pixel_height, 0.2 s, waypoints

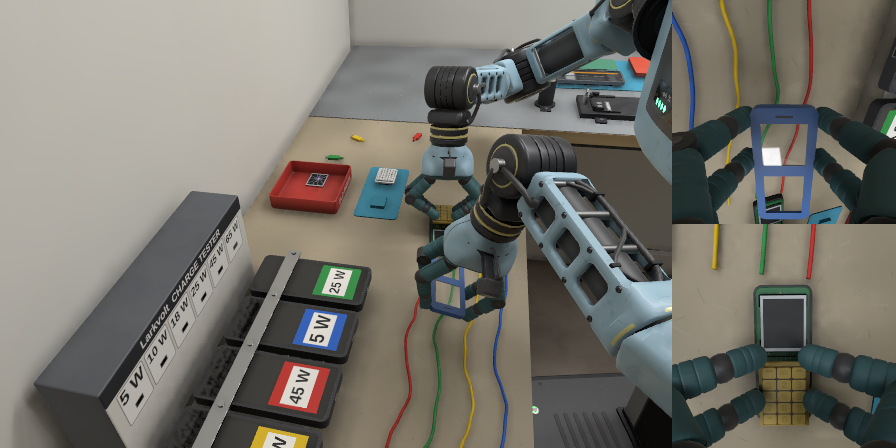R 149 553 715, -4 95 -31, -99 0 14, 18, tips 19 -18 108, 19 16 107, -19 21 110, -19 -21 110. L 117 508 496, -30 95 11, -94 -31 13, 40, tips 19 28 130, 19 -28 131, -19 -28 131, -19 28 131. Base. Camera 577, -4 61 79, 100 6 0

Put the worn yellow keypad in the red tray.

R429201058500501500503t500499501i500502501m500497499r500504499 L447295069500500500485t500457479i500556448m500557448r500442453
